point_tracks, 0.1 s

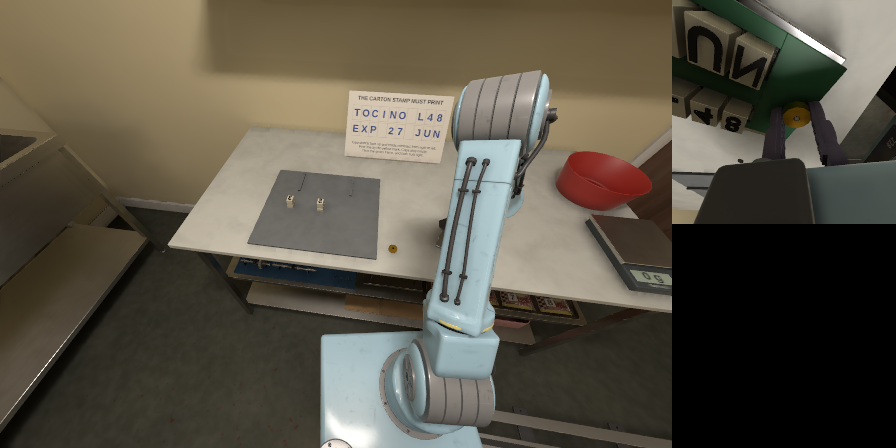R 397 59 736, 0 62 78, 14 77 -62, 25. Base. Camera 1451, 0 -63 -78
0: (483.1, 217.0, 0.642)
1: (460.9, 236.2, 0.750)
2: (467.9, 248.3, 0.722)
base: (0.000, 0.000, 0.000)

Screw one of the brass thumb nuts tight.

0: (485.2, 217.6, 0.642)
1: (466.6, 237.5, 0.748)
2: (466.0, 248.1, 0.723)
